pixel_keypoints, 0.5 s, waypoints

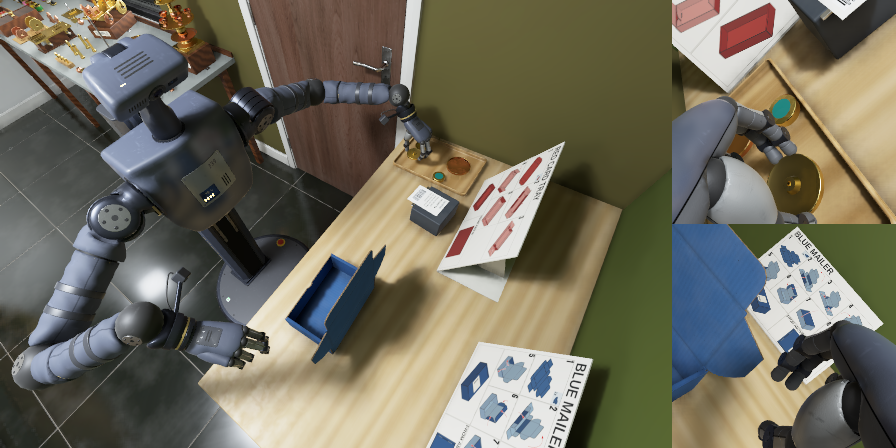R -178 257 684, 34 53 78, 93 -7 -36, 35, tips 15 22 124, 23 72 125, 6 72 125, -10 40 66, -21 39 60. L 299 -267 1207, 11 54 84, -71 -55 44, 50, tips 15 -9 124, 24 -73 126, 7 -74 125, -10 -41 60, -22 -40 54. Base. Camera 969, -9 -53 -84

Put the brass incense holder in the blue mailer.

R381655501t500500500i500500500m500500500r500500499l500500500 L556403405552432414558448413t500493500i500503499m500502499r500500500l501500501
